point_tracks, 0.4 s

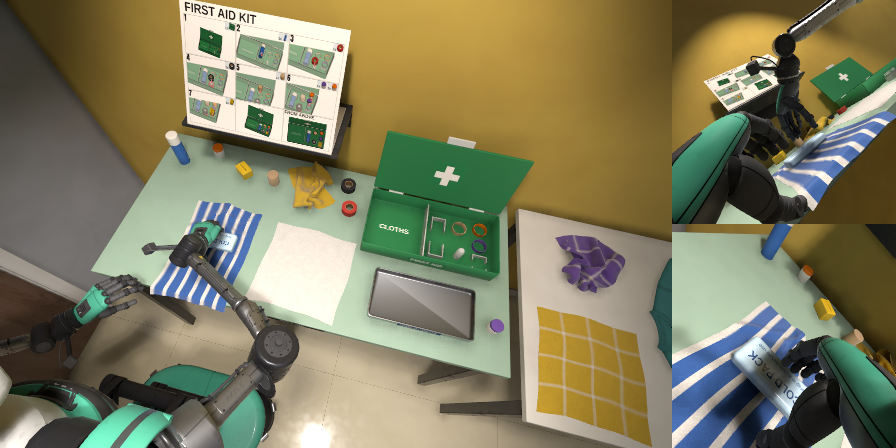R -396 64 1033, -6 46 88, -4 -89 46, 79, tips 15 0 124, 21 93 125, 4 93 126, -12 94 122, -27 92 108. L -580 205 964, 58 -14 80, -52 69 50, 57, tips 15 -11 125, 21 -82 126, 4 -83 125, -13 -83 122, -28 -86 109. Base. Camera 1019, 5 -48 -87
0: (194.7, 226.0, 0.927)
1: (204.3, 258.7, 1.010)
2: (208.8, 229.4, 1.056)
3: (0.015, 0.000, 0.124)
4: (0.021, 0.093, 0.125)
5: (0.004, 0.093, 0.126)
6: (-0.012, 0.094, 0.122)
7: (-0.027, 0.092, 0.108)
10: (84.6, 308.5, 0.868)
11: (130.9, 301.9, 0.983)
12: (136.9, 286.2, 0.945)
13: (0.015, -0.011, 0.125)
14: (0.021, -0.082, 0.126)
15: (0.004, -0.083, 0.125)
16: (-0.013, -0.083, 0.122)
17: (-0.028, -0.086, 0.109)
base: (0.000, 0.000, 0.000)

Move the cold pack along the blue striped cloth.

0: (195.3, 218.7, 0.942)
1: (202.8, 251.2, 1.026)
2: (211.6, 222.7, 1.071)
3: (0.015, -0.001, 0.124)
4: (0.021, 0.094, 0.125)
7: (-0.027, 0.095, 0.107)
10: (85.8, 321.4, 0.889)
11: (133.6, 306.1, 0.999)
12: (133.0, 291.9, 0.949)
13: (0.015, -0.010, 0.125)
16: (-0.013, -0.084, 0.122)
